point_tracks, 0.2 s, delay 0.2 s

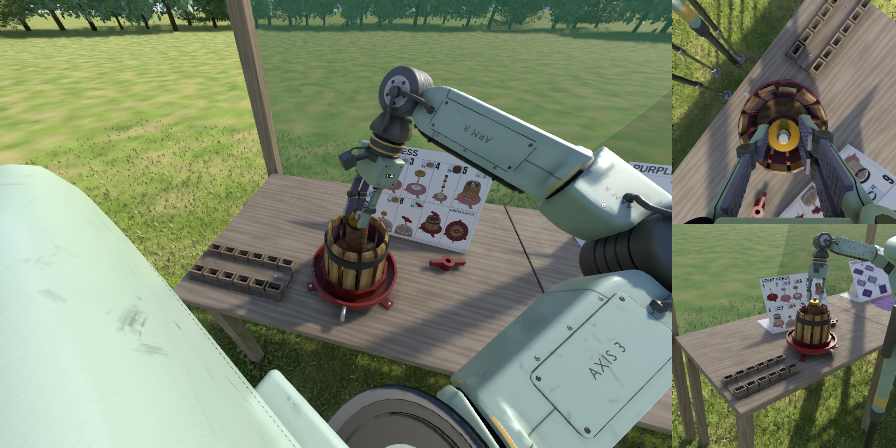R 51 -23 507, -25 76 60, -39 -65 66, 37. Base. Camera 1351, 0 -72 -69
0: (376.9, 164.2, 0.435)
1: (363.6, 220.8, 0.489)
2: (352.2, 205.4, 0.526)
base: (0.000, 0.000, 0.000)

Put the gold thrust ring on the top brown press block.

0: (376.7, 165.6, 0.437)
1: (362.9, 221.1, 0.492)
2: (352.6, 207.0, 0.526)
